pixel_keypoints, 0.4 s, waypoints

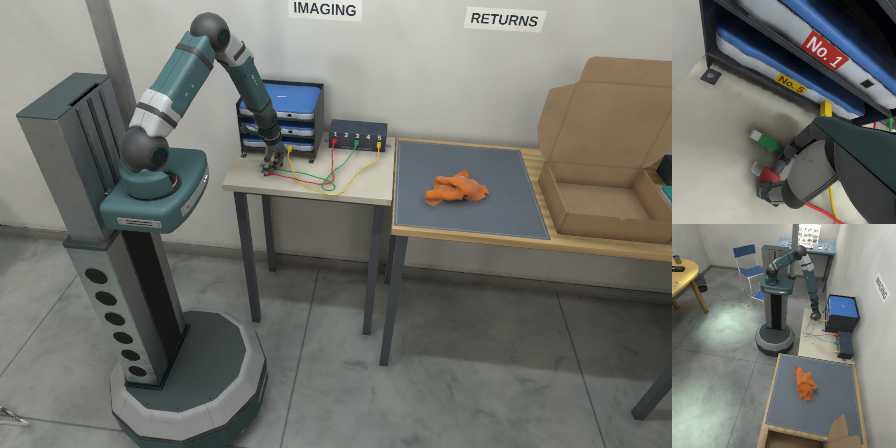R -226 -188 1687, -19 91 36, 48 -23 85, 11, tips 21 15 125, 20 41 116, 5 40 64. Base. Camera 1740, 2 -77 -64

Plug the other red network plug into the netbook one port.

R442372500435422503438420497t500514499i501500499m500501500
